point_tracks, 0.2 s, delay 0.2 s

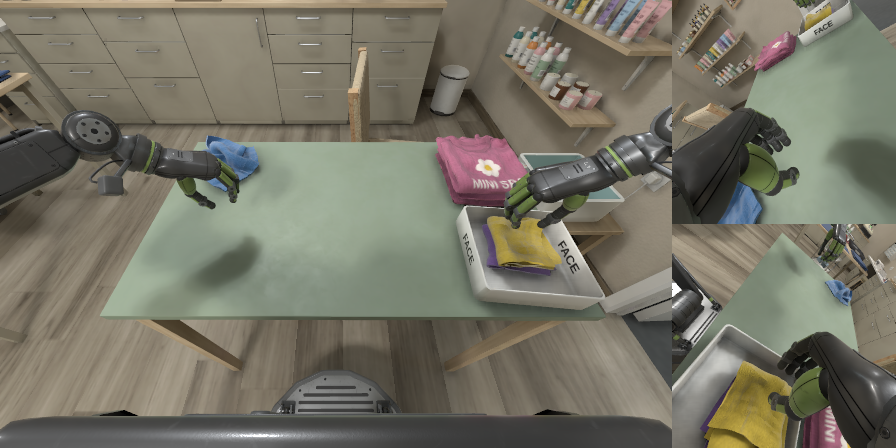R 379 -4 500, 3 62 78, -99 -8 11, 34, tips 15 22 124, 21 71 126, 4 71 125, -12 71 122, -28 74 109. L -251 -52 558, 13 57 81, -92 38 -12, 31, tips 15 -24 124, 21 -70 125, 4 -70 125, -12 -71 122, -27 -72 109. Base. Head 0 52. Camera 523, 0 -62 -79
0: (571.2, 173.1, 0.406)
1: (543.9, 221.9, 0.497)
2: (514.4, 219.6, 0.503)
3: (0.015, 0.022, 0.124)
4: (0.021, 0.071, 0.126)
5: (0.004, 0.071, 0.125)
6: (-0.012, 0.071, 0.122)
7: (-0.028, 0.074, 0.109)
10: (186.9, 156.0, 0.460)
11: (208.6, 203.4, 0.555)
12: (231.2, 194.7, 0.561)
13: (0.015, -0.024, 0.124)
14: (0.021, -0.070, 0.125)
15: (0.004, -0.070, 0.125)
16: (-0.012, -0.071, 0.122)
17: (-0.027, -0.072, 0.109)
base: (0.000, 0.000, 0.000)
head: (-0.001, 0.906)

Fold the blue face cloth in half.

0: (557.1, 169.5, 0.404)
1: (531.4, 219.6, 0.495)
2: (501.9, 216.0, 0.502)
6: (-0.012, 0.071, 0.121)
7: (-0.028, 0.073, 0.109)
10: (183.7, 152.3, 0.467)
11: (205.7, 200.4, 0.560)
12: (227.5, 189.6, 0.570)
13: (0.015, -0.023, 0.124)
17: (-0.027, -0.073, 0.109)
